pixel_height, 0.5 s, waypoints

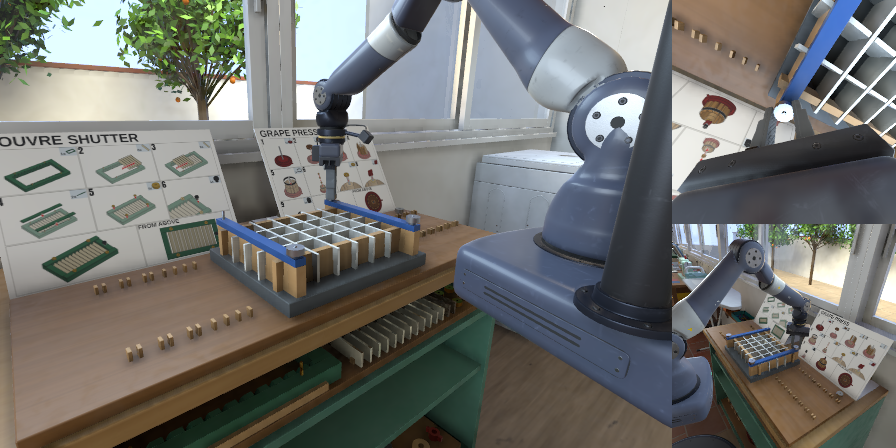R -8 195 893, 0 100 0, -8 0 -100, 26. Base. Camera 317, 0 29 96, 100 -2 0

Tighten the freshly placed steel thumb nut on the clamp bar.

R330192122500512500474
